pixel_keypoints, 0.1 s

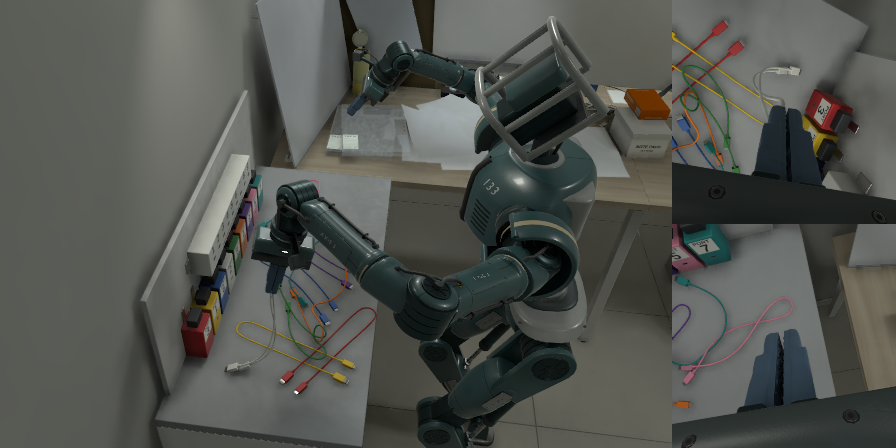R 45 -319 1771, -58 57 58, 12 -65 75, 3. L -125 121 1237, -27 79 54, -96 -20 -19, 1. Base. Camera 1175, 2 -76 -65

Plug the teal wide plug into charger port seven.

R541284500515333498515325502 L468537516450605516457607515 B500500500
